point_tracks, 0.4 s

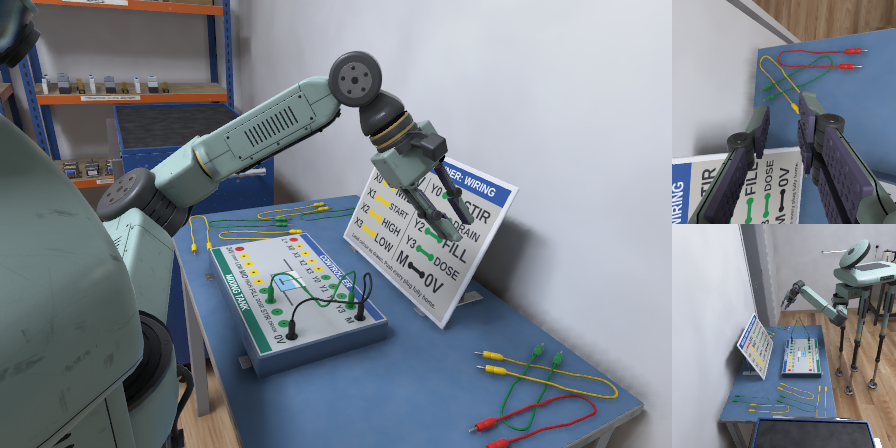R 173 -4 623, 59 76 25, -74 64 -19, 25. Base. Camera 560, 6 -90 -43
0: (407.9, 154.2, 0.593)
1: (463.6, 210.5, 0.628)
2: (442.4, 230.2, 0.619)
base: (0.000, 0.000, 0.000)

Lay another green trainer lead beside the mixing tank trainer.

0: (407.7, 154.2, 0.593)
1: (463.4, 210.4, 0.628)
2: (442.2, 230.1, 0.619)
base: (0.005, -0.009, 0.000)
